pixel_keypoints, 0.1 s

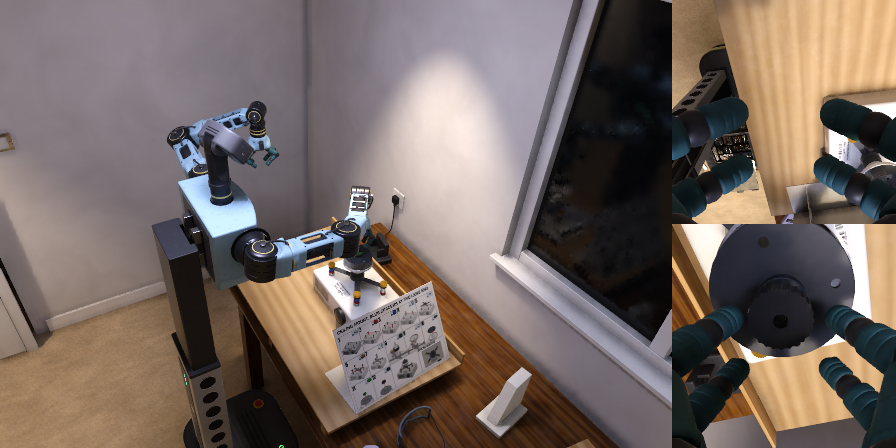R 80 75 1974, -2 80 60, -97 13 -21, 47, tips 19 -31 131, 19 32 131, -19 31 131, -19 -31 131. L -291 -224 2016, -2 80 60, 93 -21 31, 35, tips 19 25 110, 19 -25 110, -19 -25 110, -19 25 110. Base. Camera 1607, 3 -80 -60

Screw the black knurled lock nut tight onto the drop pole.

R520491497524522506512537489t500499501i500500500m500500500r500500500 L422370500432410501416414499t500501500i500500499m500500500r500500500 B500500500
